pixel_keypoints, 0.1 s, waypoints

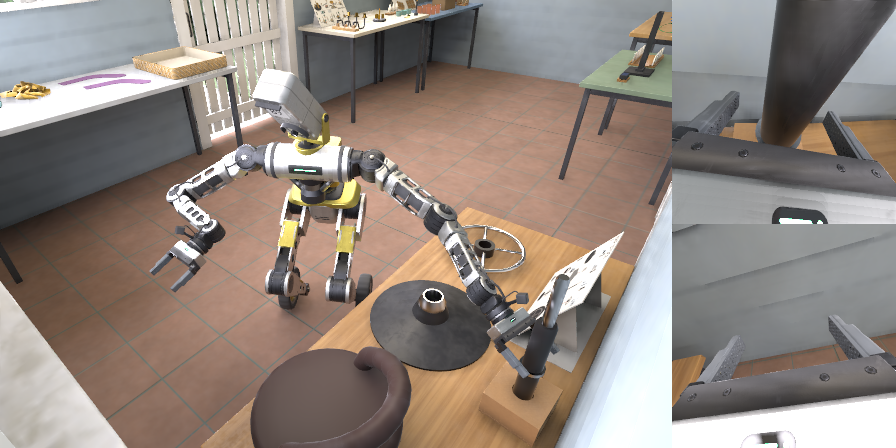R -523 168 1308, -61 70 -38, -75 -35 56, 110. L 496 333 1047, 53 73 -43, -83 33 -45, 110. Base. Camera 1094, -3 -83 -56

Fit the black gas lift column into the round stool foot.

R358538499341594500318567500 L667641497684721497717684497 B500500499
